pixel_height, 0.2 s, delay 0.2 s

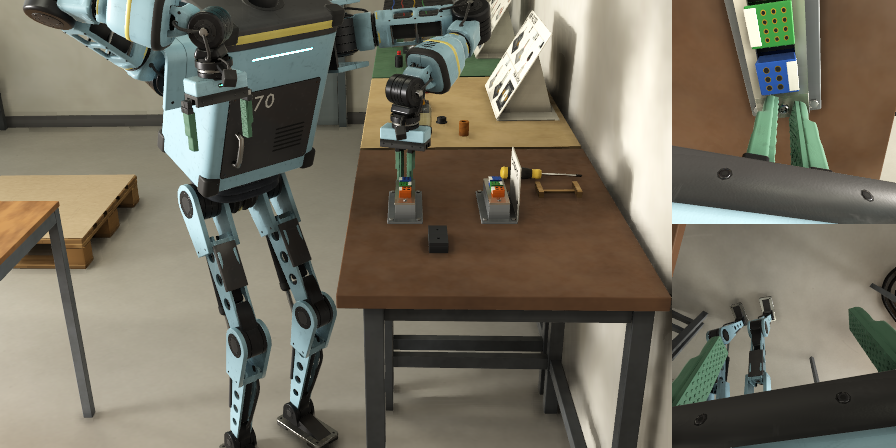R -237 480 1534, 0 100 0, -77 0 -63, 110. L 142 701 1885, 0 100 0, -91 0 42, 13. Base. Camera 758, -1 40 92, 100 3 0

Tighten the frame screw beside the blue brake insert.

R220136278 L404174058501390499500 B500500500
